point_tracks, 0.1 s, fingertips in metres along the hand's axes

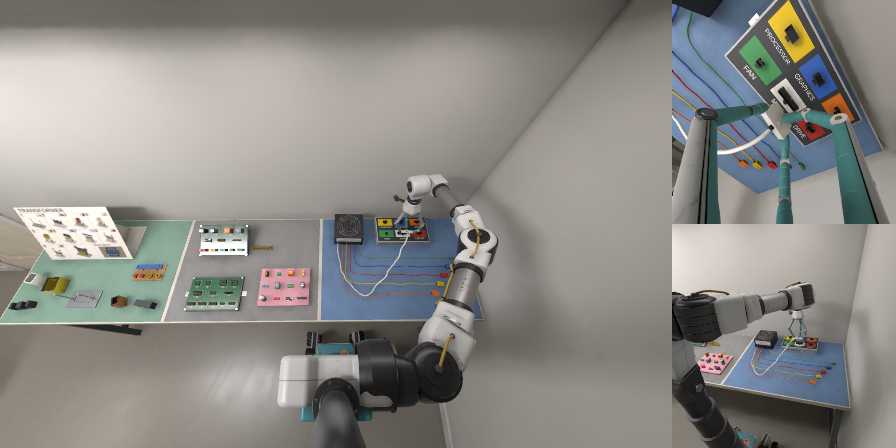R 350 20 1225, 6 61 79, 92 -35 19, 36, tips 0 -33 199, 3 2 192, -31 20 200. Base. Camera 1199, 0 -49 -87
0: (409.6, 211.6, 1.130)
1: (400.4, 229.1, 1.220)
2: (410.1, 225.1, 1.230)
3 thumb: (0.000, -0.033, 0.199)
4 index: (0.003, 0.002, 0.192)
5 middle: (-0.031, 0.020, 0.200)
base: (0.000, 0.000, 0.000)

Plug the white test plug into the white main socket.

0: (408.9, 210.1, 1.150)
1: (400.7, 228.0, 1.235)
2: (407.1, 224.9, 1.247)
3 thumb: (0.001, -0.011, 0.194)
4 index: (0.002, 0.002, 0.191)
5 middle: (-0.009, -0.010, 0.190)
